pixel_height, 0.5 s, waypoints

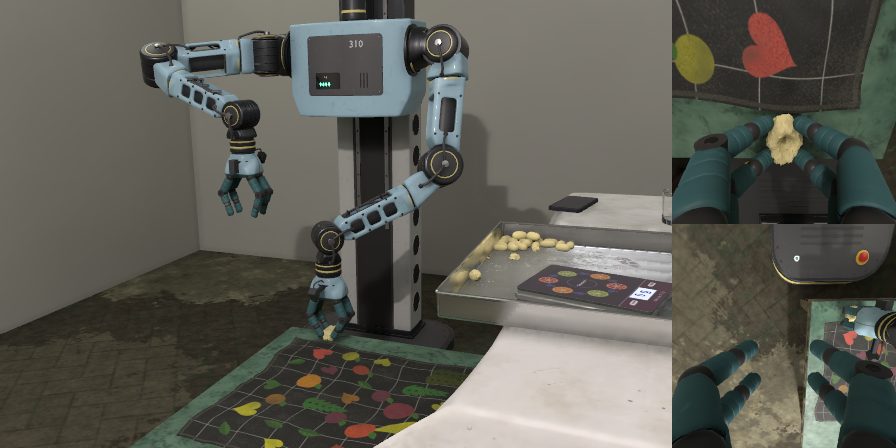R -220 323 1563, 0 100 0, 91 0 -42, 48, tips 19 -32 131, 19 32 131, -19 32 131, -19 -32 131. L -29 595 1476, 0 100 0, -91 0 42, 17, tips 19 16 131, 19 -17 131, -19 -17 131, -19 17 131. Camera 619, -1 23 97, 100 3 0

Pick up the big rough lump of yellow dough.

R246208296500500500501t500500500i500499500m500499500r500501500 L330330019500500500499t500500500i500501500m500501500r500499500
